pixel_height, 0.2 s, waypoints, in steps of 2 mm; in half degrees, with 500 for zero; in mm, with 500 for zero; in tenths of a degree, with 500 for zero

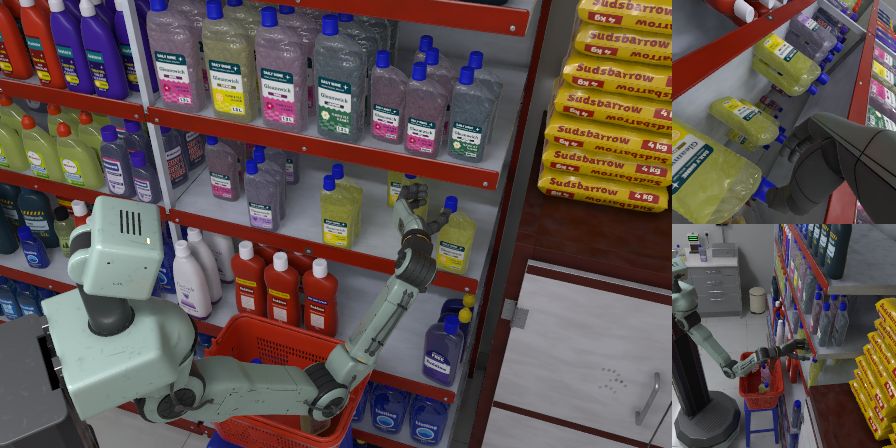R 230 971 1236, 69 7 72, -72 0 69, 52, tips 20 21 149, 28 92 150, 6 92 150, -16 92 146. Base. Camera 2247, 0 64 77, 100 0 0

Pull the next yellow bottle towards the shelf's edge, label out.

R421200637501506498501t500500500i500500500m500500500r500499500 B500500500
